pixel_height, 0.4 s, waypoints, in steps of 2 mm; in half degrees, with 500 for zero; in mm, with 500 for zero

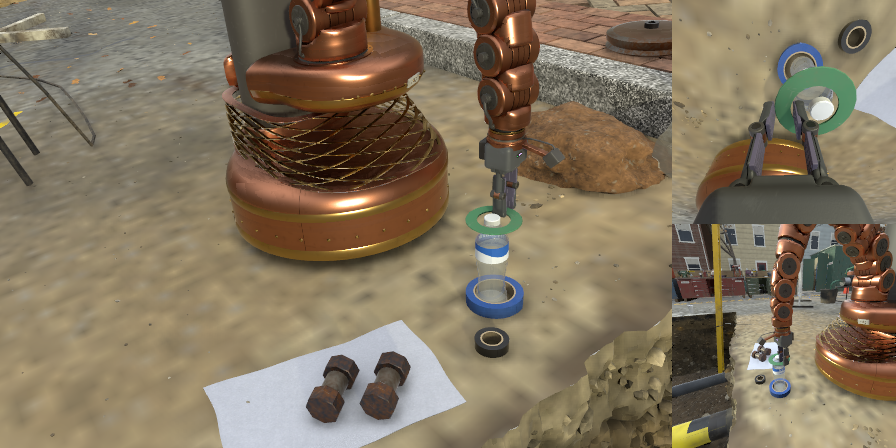R 250 600 1030, -1 100 1, -66 0 -75, 24. Camera 802, -6 51 86, 99 12 0

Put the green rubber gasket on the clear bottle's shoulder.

R503211093499500499476
